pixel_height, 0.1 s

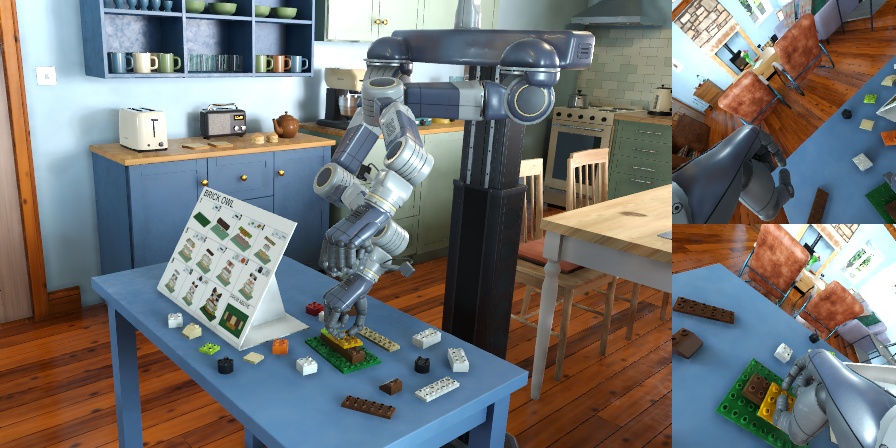R 38 599 1187, 0 100 0, -84 0 -55, 1, tips 18 35 107, 18 57 108, 7 44 74, -10 40 66, -21 39 60. L 28 400 1028, 0 100 0, 87 0 50, 0, tips 17 -38 106, 18 -57 108, 6 -43 74, -10 -41 66, -21 -39 59. Base. Camera 641, 1 28 96, 100 -3 0

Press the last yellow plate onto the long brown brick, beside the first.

R344337042t500501499i500497499m500500499r500500500l501500499 L344277241500500500500t500500501i500500500m500500500r500500499l500500499 B500500500
